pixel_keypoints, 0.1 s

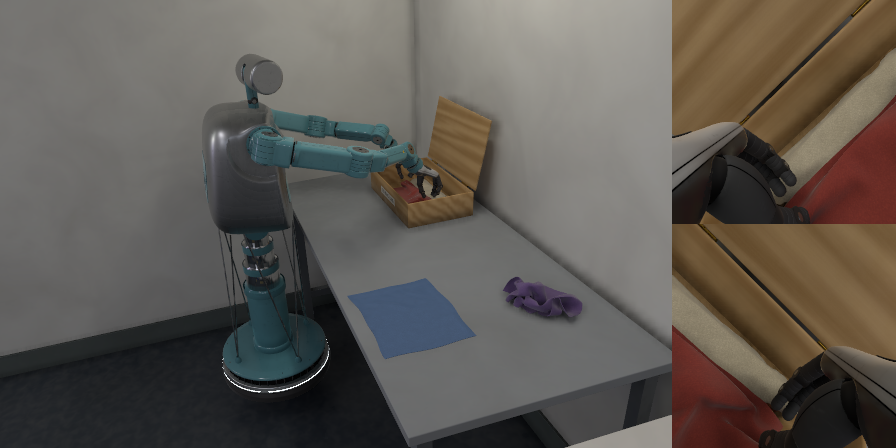R 365 -119 2169, 9 89 44, 96 -20 21, 22, tips 15 29 124, 21 66 125, 4 66 125. L 302 -210 2367, 8 89 44, -96 19 -21, 23, tips 15 -28 124, 21 -66 125, 4 -65 125. Base. Camera 963, -8 -89 -44

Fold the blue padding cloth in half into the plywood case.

R589407497584452497596448498t500494500i500506500m500506500 L567383498562424497573421498t500506500i500494500m500494500 B500500500
